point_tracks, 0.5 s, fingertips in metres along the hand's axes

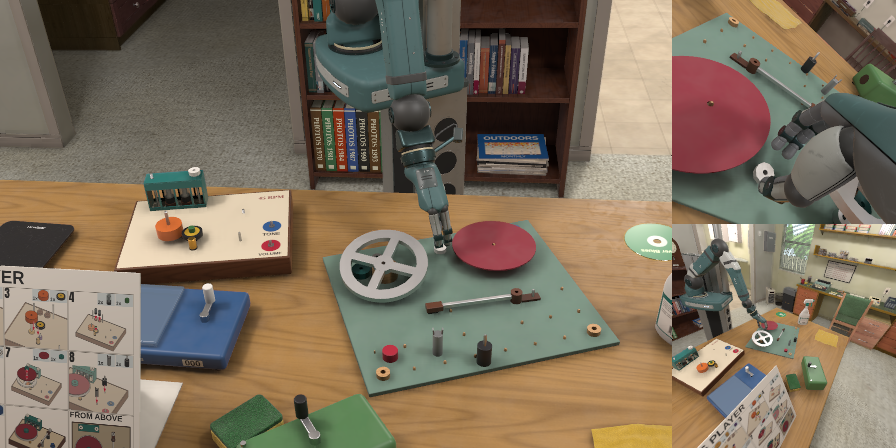R 198 18 1481, 19 80 57, 5 57 -82, 31, tips 15 23 124, 24 70 125, 6 70 125. Base. Camera 924, -6 -82 -57
0: (431.6, 180.1, 1.413)
1: (437.0, 224.8, 1.502)
2: (441.3, 240.5, 1.460)
3 thumb: (0.015, 0.023, 0.124)
4 index: (0.024, 0.070, 0.125)
5 middle: (0.006, 0.070, 0.125)
base: (0.000, 0.000, 0.000)

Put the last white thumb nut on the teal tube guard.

0: (431.6, 192.7, 1.429)
1: (437.1, 236.2, 1.518)
2: (441.4, 252.0, 1.476)
3 thumb: (0.014, 0.023, 0.124)
